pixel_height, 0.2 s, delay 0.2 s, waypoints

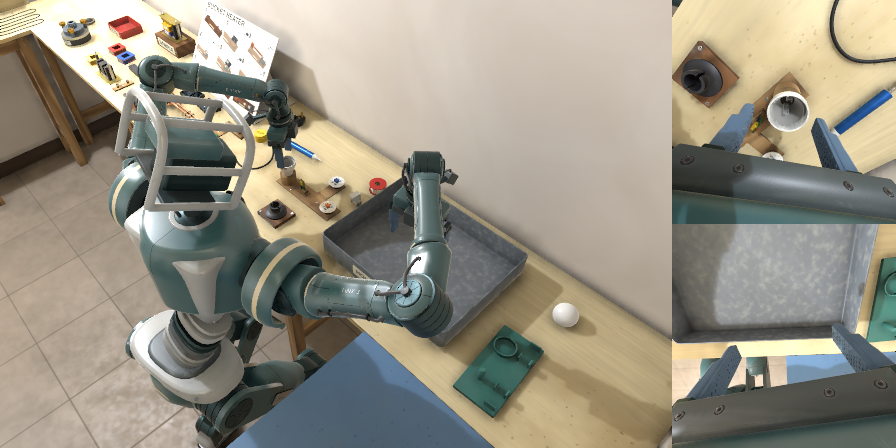R 154 896 780, 0 100 0, 80 0 -60, 110. L -181 998 1197, 0 100 0, 20 0 98, 70. Base. Camera 1109, -2 74 68, 100 3 0

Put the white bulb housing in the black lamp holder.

R416237213 L286163071500500500496 B500500500
